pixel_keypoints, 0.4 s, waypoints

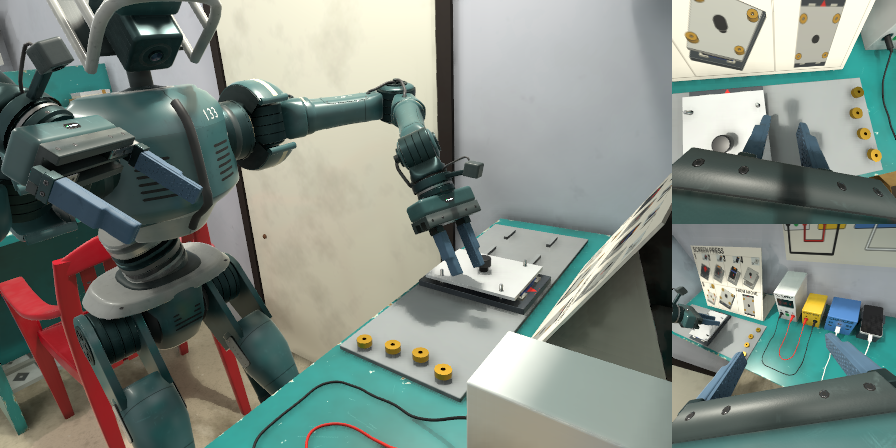R -170 -17 443, 85 53 4, -17 33 -93, 110. L 213 65 751, 35 93 -15, -87 26 -43, 37. Base. Camera 1234, -10 -93 -35

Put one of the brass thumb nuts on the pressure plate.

R218374500355447500284506500 L581506273573636348602614358 B500500500
